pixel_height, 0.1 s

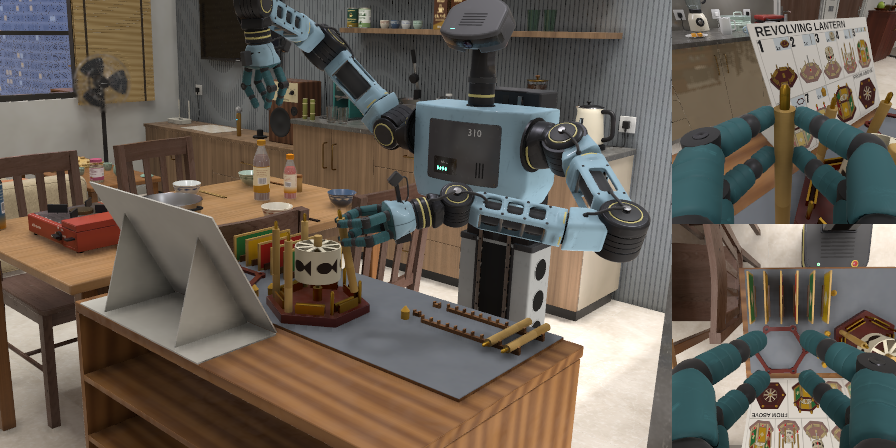R -157 171 1759, 12 98 13, 73 0 -69, 24, tips 19 -20 131, 19 20 131, -19 20 131, -19 -20 131. L 24 376 1377, -97 21 -15, -16 -1 99, 10, tips 19 13 130, 19 -13 131, -19 -13 131, -19 13 131. Base. Camera 590, 0 25 97, 100 -2 0

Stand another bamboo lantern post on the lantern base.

R266100419i500500500m500500500r500501500 L336223218496505519490t500488495i500519492m500519491r500480491 B500500500
